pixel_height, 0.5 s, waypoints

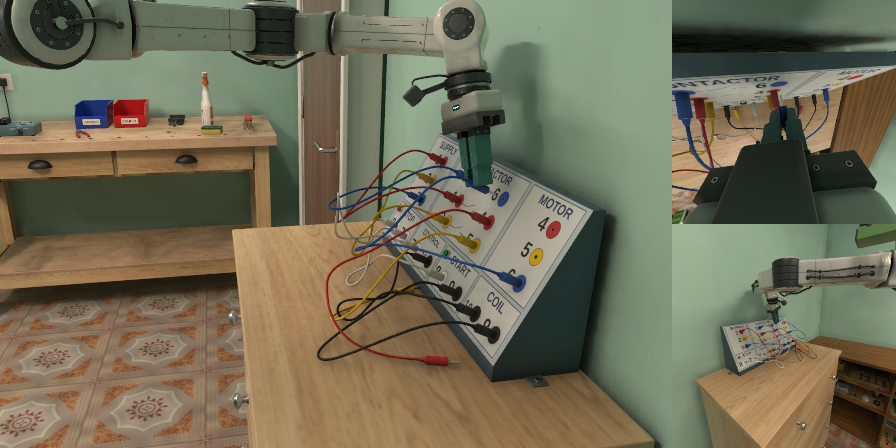R 217 224 847, 13 95 -29, 35 -32 -88, 11. Base. Camera 451, 0 33 94, 100 -1 0

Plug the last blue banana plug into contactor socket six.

R480178225500500500489 B500500500
